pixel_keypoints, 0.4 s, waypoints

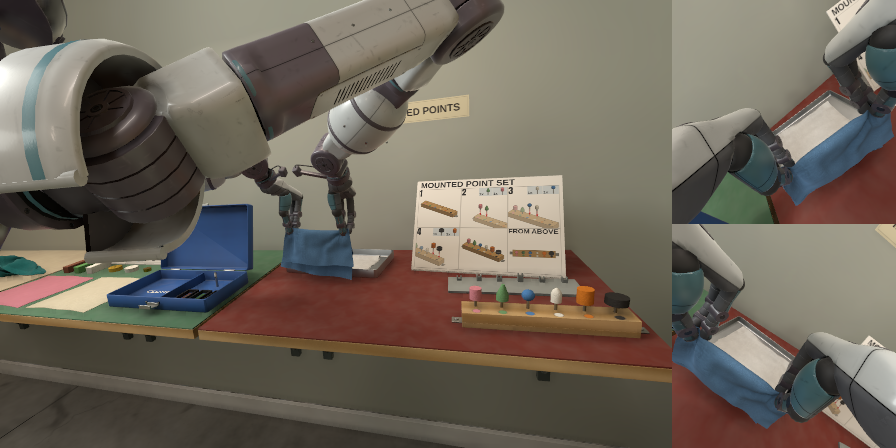R 24 12 1075, 10 97 21, 32 -23 92, 0, tips 21 42 153, 28 60 154, 6 58 153. L -139 12 1148, 8 98 20, -49 21 -85, 0, tips 20 -45 153, 32 -61 155, 5 -60 154. Base. Camera 412, -9 -97 -21

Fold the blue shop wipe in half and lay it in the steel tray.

R512460556515517556516514555t503524491i501484492m500495497 L463462553465515554469513553t504474490i496518492m501508496 B500500500
